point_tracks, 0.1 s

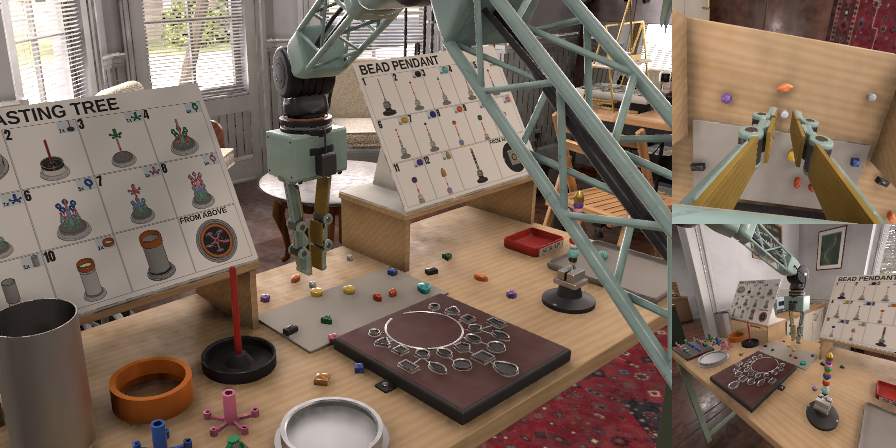R -45 63 1298, 2 94 34, 76 -24 61, 21. Base. Camera 559, -2 -94 -34
0: (307.8, 194.8, 1.257)
1: (301.3, 260.6, 1.285)
2: (318.9, 254.6, 1.310)
base: (0.000, 0.000, 0.000)

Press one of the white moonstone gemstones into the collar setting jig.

0: (308.2, 196.4, 1.258)
1: (301.5, 262.0, 1.286)
2: (319.0, 256.0, 1.311)
